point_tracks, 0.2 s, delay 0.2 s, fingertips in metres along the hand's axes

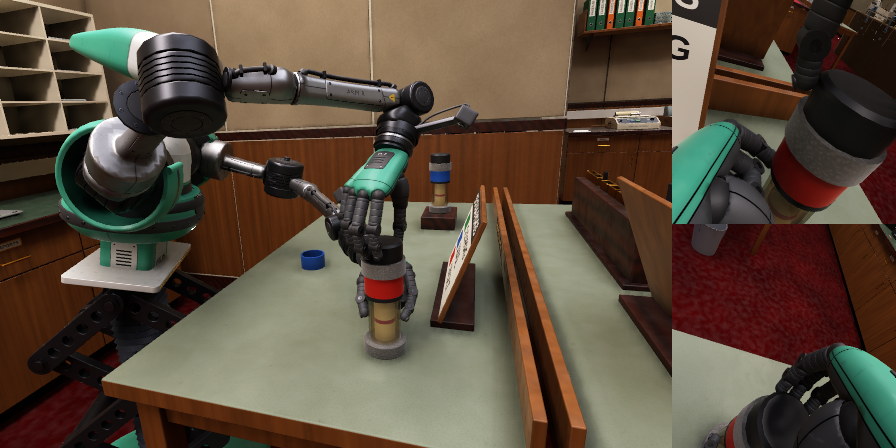R 73 28 596, 8 96 25, -63 25 -74, 55, tips 13 11 124, 22 80 125, 5 82 125, -13 76 122, -27 76 109. L 75 134 633, -21 73 -65, -96 -3 28, 31, tips 13 -16 124, 14 -78 126, 6 -45 63, -10 -43 56, -22 -42 51. Base. Camera 1171, -6 -96 -27
0: (380.5, 159.9, 0.565)
1: (398.1, 235.4, 0.623)
2: (370.3, 250.0, 0.568)
3 thumb: (0.013, 0.011, 0.124)
4 index: (0.022, 0.080, 0.125)
5 middle: (0.005, 0.082, 0.125)
6 ring: (-0.013, 0.076, 0.122)
7 little: (-0.027, 0.076, 0.109)
10: (392.4, 249.9, 0.712)
11: (367.4, 308.2, 0.640)
12: (400.0, 311.0, 0.626)
13 thumb: (0.013, -0.016, 0.124)
14 index: (0.014, -0.078, 0.126)
15 middle: (0.006, -0.045, 0.063)
16 ring: (-0.010, -0.043, 0.056)
17 little: (-0.022, -0.042, 0.051)
base: (0.000, 0.000, 0.000)

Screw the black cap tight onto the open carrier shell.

0: (380.5, 160.0, 0.565)
1: (400.4, 234.3, 0.629)
2: (367.5, 251.5, 0.563)
3 thumb: (0.015, 0.005, 0.124)
4 index: (0.021, 0.087, 0.125)
5 middle: (0.004, 0.090, 0.125)
6 ring: (-0.013, 0.088, 0.122)
7 little: (-0.027, 0.087, 0.109)
10: (392.5, 249.9, 0.711)
11: (364.4, 307.9, 0.641)
12: (403.6, 311.2, 0.624)
13 thumb: (0.015, -0.008, 0.124)
14 index: (0.015, -0.085, 0.126)
15 middle: (0.006, -0.042, 0.070)
16 ring: (-0.010, -0.041, 0.063)
17 little: (-0.021, -0.040, 0.057)
